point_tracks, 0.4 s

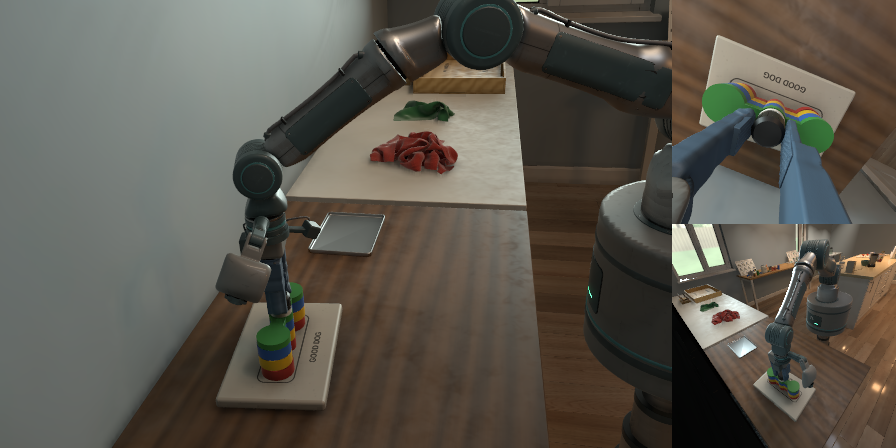R -99 137 1073, 8 89 45, -3 45 -89, 37. Base. Camera 725, -6 -89 -45
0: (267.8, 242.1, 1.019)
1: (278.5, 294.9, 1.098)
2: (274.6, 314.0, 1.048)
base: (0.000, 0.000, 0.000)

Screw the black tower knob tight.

0: (260.8, 240.2, 1.026)
1: (280.4, 296.9, 1.092)
2: (257.5, 307.0, 1.069)
